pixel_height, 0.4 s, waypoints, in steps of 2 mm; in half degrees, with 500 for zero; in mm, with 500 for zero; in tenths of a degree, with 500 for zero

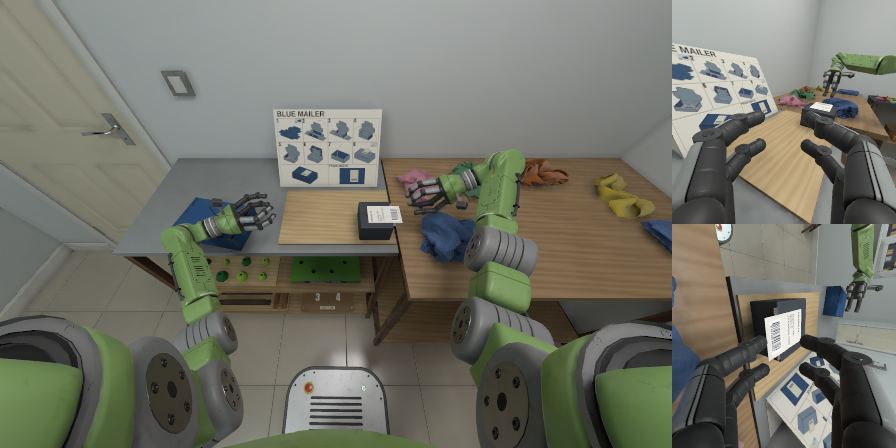R 254 537 501, -81 59 0, -59 -81 1, 36, tips 18 -26 147, 18 26 147, -18 26 147, -18 -26 146. L -219 528 479, 87 0 49, 49 -4 -87, 42, tips 19 29 146, 18 -29 147, -18 -29 147, -18 29 147. Base. Camera 1536, 0 79 61, 100 0 0

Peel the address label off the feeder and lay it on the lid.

R405213471501499513501t500500500i500501500m500500500r500500500 L266206504500500500501t500500500i500500500m500500500r500500500 B500500500
